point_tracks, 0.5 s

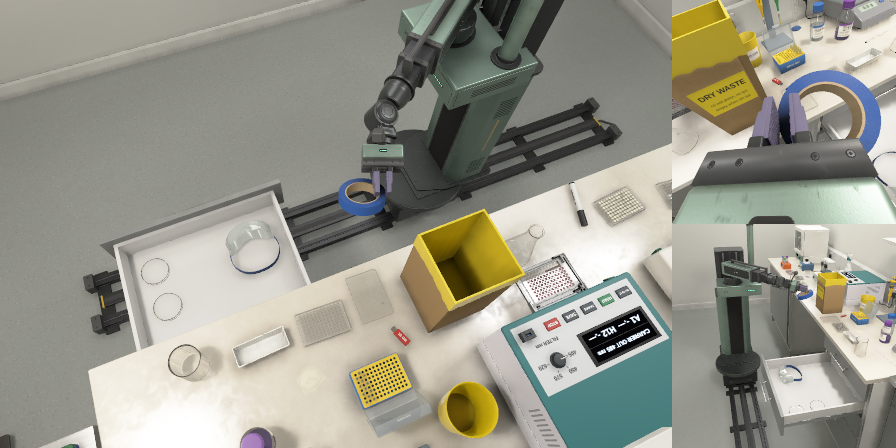R 108 -80 1060, 0 98 -22, -100 -1 -1, 16. Base. Camera 1418, 2 -43 -90
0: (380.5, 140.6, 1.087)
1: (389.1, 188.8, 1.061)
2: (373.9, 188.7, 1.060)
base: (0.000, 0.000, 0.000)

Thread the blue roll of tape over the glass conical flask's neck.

0: (380.1, 140.6, 1.086)
1: (385.4, 188.8, 1.061)
2: (376.8, 188.8, 1.060)
base: (-0.019, 0.000, 0.000)
